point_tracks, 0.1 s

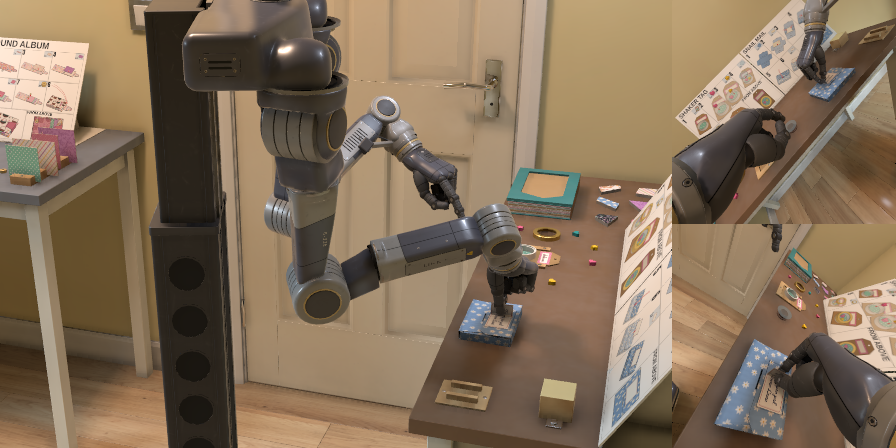R 298 148 1773, 3 90 43, 43 -40 81, 0, tips 16 41 124, 17 52 125, 6 45 65, -10 42 57, -22 41 52. L 208 -18 1988, 19 95 23, -75 -1 66, 0, tips 32 -78 94, 29 -110 122, 5 -40 64, -10 -38 58, -22 -38 54. Base. Camera 857, -1 -92 -38
0: (504.2, 246.2, 1.720)
1: (499.4, 308.3, 1.764)
2: (502.7, 303.0, 1.781)
3: (0.016, 0.041, 0.124)
4: (0.017, 0.052, 0.125)
5: (0.006, 0.045, 0.065)
6: (-0.010, 0.042, 0.057)
7: (-0.022, 0.041, 0.052)
10: (428.2, 156.4, 1.960)
11: (434.3, 214.1, 1.994)
12: (442.4, 214.2, 1.981)
13: (0.032, -0.078, 0.094)
14: (0.029, -0.110, 0.122)
15: (0.005, -0.040, 0.064)
16: (-0.010, -0.038, 0.058)
17: (-0.022, -0.038, 0.054)
base: (0.000, 0.000, 0.000)

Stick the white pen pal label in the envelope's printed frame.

0: (502.1, 253.2, 1.710)
1: (498.8, 311.7, 1.766)
2: (502.1, 305.3, 1.781)
3: (0.017, 0.048, 0.122)
4: (0.018, 0.046, 0.123)
5: (0.006, 0.045, 0.064)
6: (-0.011, 0.043, 0.057)
7: (-0.021, 0.041, 0.052)
10: (428.2, 156.4, 1.960)
11: (434.2, 214.2, 1.994)
12: (442.6, 214.2, 1.981)
14: (0.029, -0.110, 0.121)
